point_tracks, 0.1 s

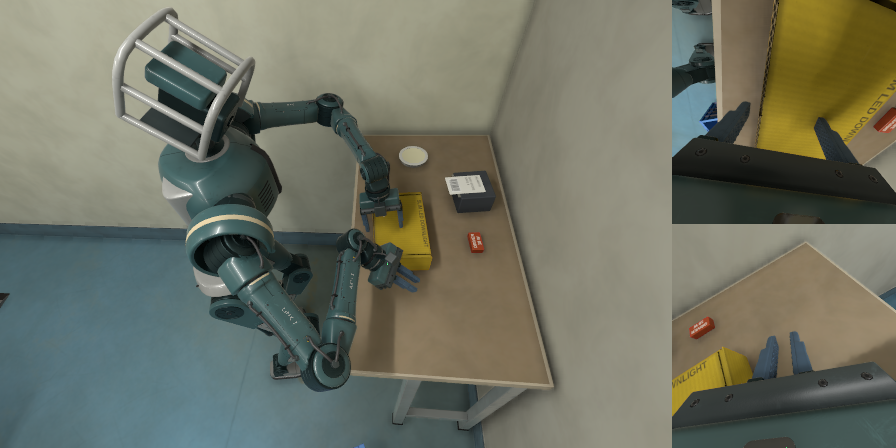R 205 159 959, 80 53 29, -36 80 -47, 18. L 146 4 1100, 21 71 67, 98 -12 -18, 90. Base. Camera 965, -7 -60 -79
0: (377.5, 260.2, 0.924)
1: (413.8, 276.5, 0.968)
2: (410.1, 289.1, 0.950)
10: (377.6, 194.0, 1.020)
11: (401.2, 222.0, 1.090)
12: (365.0, 226.4, 1.110)
base: (0.000, 0.000, 0.000)

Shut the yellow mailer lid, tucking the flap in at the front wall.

0: (377.6, 260.3, 0.925)
1: (413.9, 276.5, 0.969)
2: (410.2, 289.1, 0.951)
10: (377.9, 194.5, 1.022)
11: (400.9, 222.5, 1.093)
12: (364.8, 226.6, 1.112)
